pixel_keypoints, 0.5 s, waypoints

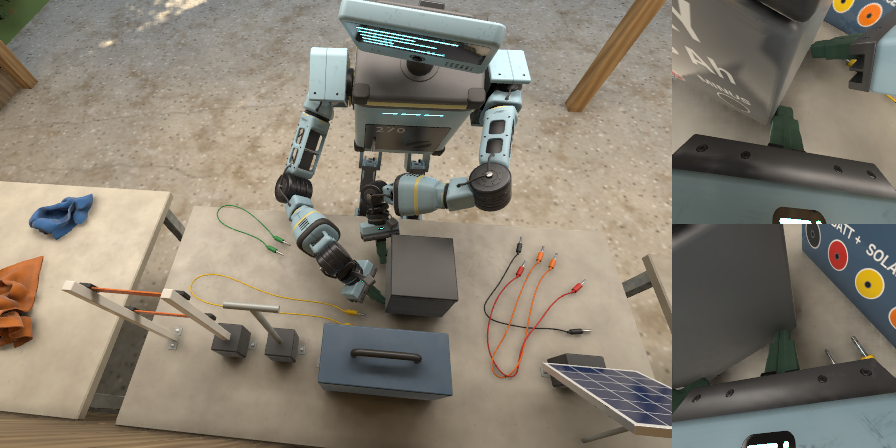R 128 218 985, 65 62 44, -44 78 -44, 0. L 144 109 1051, 13 96 25, -98 16 -10, 0. Base. Camera 997, -2 -50 -86

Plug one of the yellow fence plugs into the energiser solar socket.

R523576497551604499548617495 L547496496548553494557550495 B500500500
